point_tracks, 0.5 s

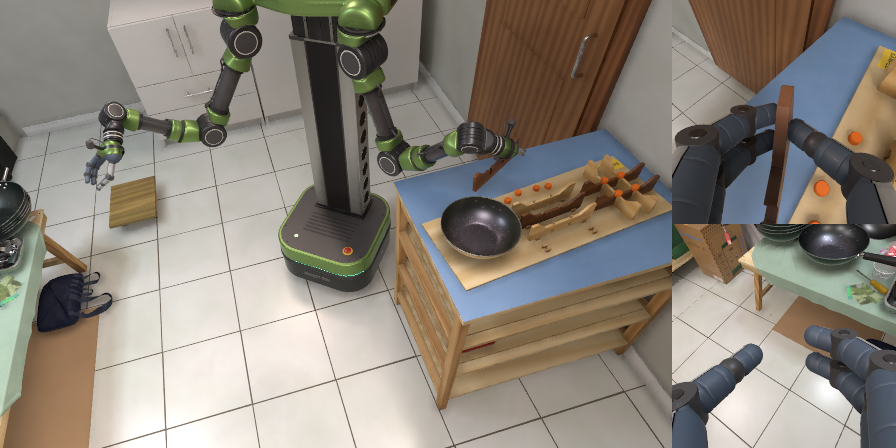R -802 -138 1562, -46 89 5, -78 -43 45, 32, tips 0 -25 146, 12 24 147, -12 24 147. L 567 -249 1503, 56 -15 82, 77 47 -44, 3, tips 0 9 145, 12 -10 146, -12 -10 147. Base. Camera 1206, -8 -64 -76
0: (110.2, 149.3, 1.555)
1: (99.0, 184.6, 1.550)
2: (90.4, 178.6, 1.573)
3: (0.000, -0.025, 0.146)
4: (0.012, 0.024, 0.147)
5: (-0.012, 0.024, 0.147)
10: (501.5, 146.1, 1.405)
11: (514.7, 147.0, 1.498)
12: (508.2, 144.2, 1.508)
13: (0.000, 0.009, 0.145)
14: (0.012, -0.010, 0.146)
15: (-0.012, -0.010, 0.147)
base: (0.000, 0.000, 0.000)

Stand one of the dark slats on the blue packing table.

0: (110.1, 149.3, 1.555)
1: (99.0, 184.6, 1.550)
2: (90.4, 178.6, 1.573)
10: (474.0, 140.5, 1.466)
11: (481.6, 139.2, 1.570)
12: (475.8, 137.5, 1.576)
13: (0.000, -0.015, 0.132)
14: (0.012, 0.010, 0.136)
15: (-0.012, 0.013, 0.135)
